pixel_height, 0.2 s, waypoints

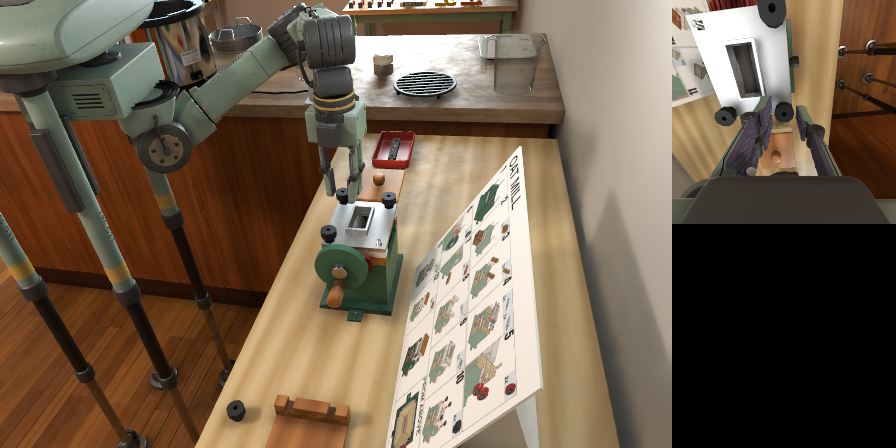R -31 473 739, 0 100 0, -94 0 34, 31. Base. Camera 645, -5 60 80, 100 9 0

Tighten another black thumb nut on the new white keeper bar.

R342185172500441500500 B500500500
